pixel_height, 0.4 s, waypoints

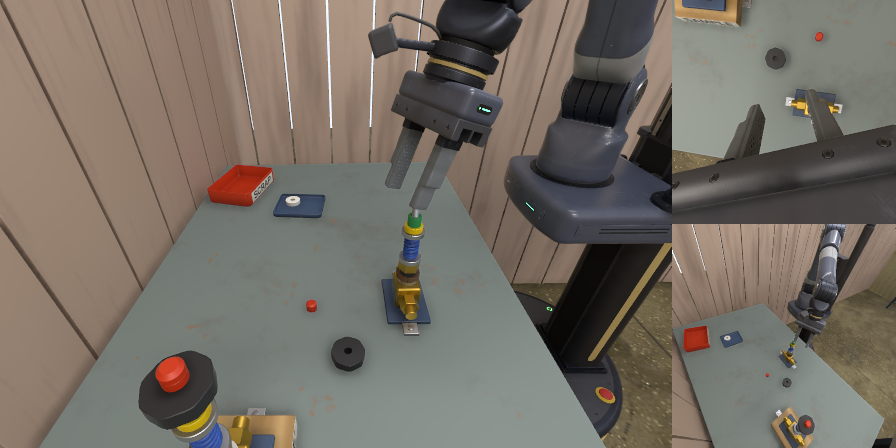R 80 191 353, -31 94 -13, -38 0 92, 46. Base. Camera 444, -1 56 83, 100 3 0

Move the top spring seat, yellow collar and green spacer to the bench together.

R439183236493521527500 B500500500
